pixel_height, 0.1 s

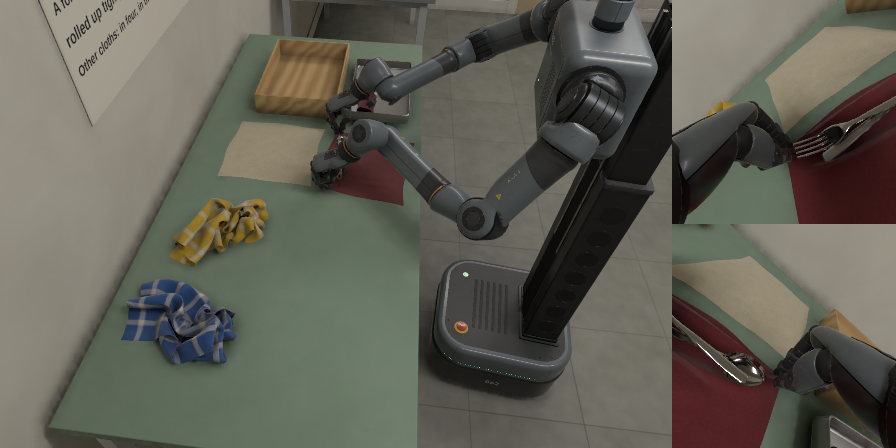R 13 942 1281, -1 100 0, -99 -1 14, 0, tips 16 38 125, 24 50 125, 6 49 125, -14 43 56. L -22 942 1030, -2 100 1, 99 3 -13, 0, tips 16 -41 124, 24 -54 126, 6 -42 122, -13 -42 57. Base. Camera 963, 1 73 68, 100 -1 0

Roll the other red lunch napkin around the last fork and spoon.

R336126026501500502500t504531486i499484494m500487492r500499500 L324181026500500501500t504472488i499518493m500508495r500499499 B500500500
